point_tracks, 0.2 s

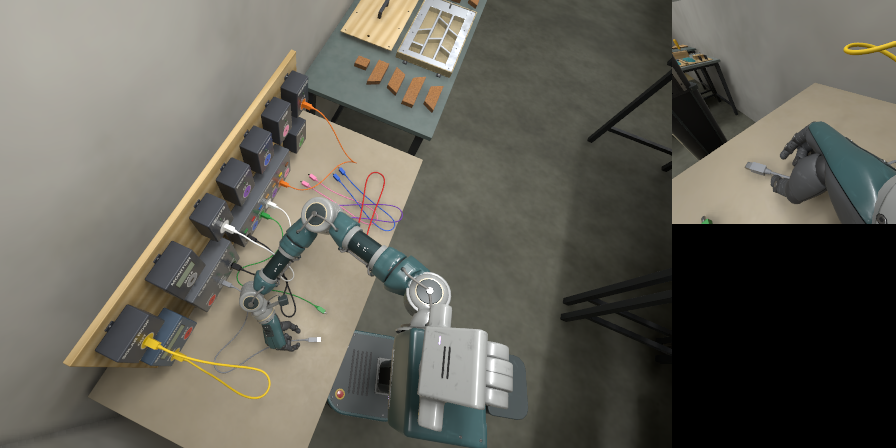R -126 368 1097, 55 32 77, 1 92 -39, 14, tips 15 27 124, 15 68 125, 7 43 74, -10 40 66, -21 39 59. Base. Camera 1211, 9 -39 -91
0: (270.1, 334.1, 1.005)
1: (296.3, 331.3, 1.104)
2: (295.9, 342.3, 1.090)
3: (0.015, 0.027, 0.124)
4: (0.015, 0.068, 0.125)
5: (0.007, 0.043, 0.074)
6: (-0.010, 0.040, 0.066)
7: (-0.021, 0.039, 0.059)
base: (0.000, 0.000, 0.000)

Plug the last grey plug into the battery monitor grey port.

0: (274.1, 334.2, 1.010)
1: (299.8, 331.4, 1.109)
2: (299.4, 342.3, 1.095)
5: (0.006, 0.044, 0.073)
6: (-0.010, 0.040, 0.065)
